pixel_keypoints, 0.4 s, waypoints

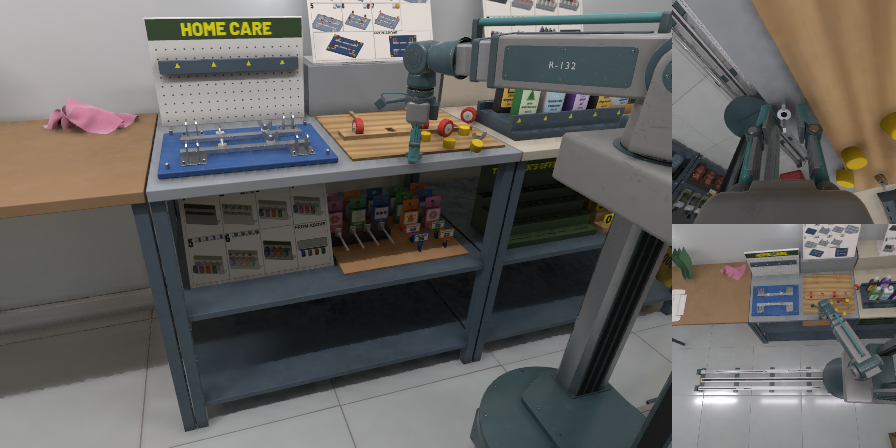R 195 -176 1106, -1 87 49, 23 -47 85, 30. Base. Camera 1202, 1 -87 -49

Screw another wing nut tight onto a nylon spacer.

R581325502576402502577392502 B500500500
